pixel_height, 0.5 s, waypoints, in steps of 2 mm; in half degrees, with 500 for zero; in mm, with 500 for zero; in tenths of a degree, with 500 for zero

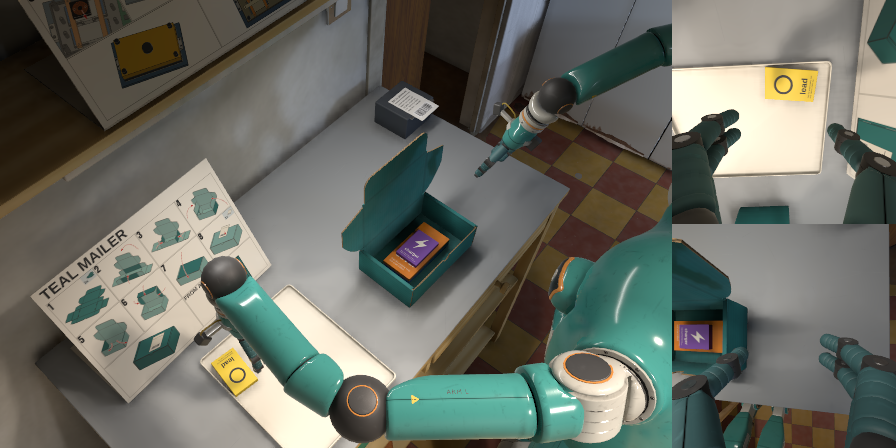R 346 1025 952, -38 92 9, 62 18 76, 79, tips 0 -49 145, 12 47 147, -12 47 147. L -189 1054 514, 1 100 1, -65 0 76, 98, tips 0 58 146, 12 -57 147, -12 -57 147. Base. Camera 2008, -1 80 60, 100 1 0

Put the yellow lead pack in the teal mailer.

R490161491500500500501t500500500i500500500m500500500 L229357459499501501505t500502500i500498500m500498500 B500500500
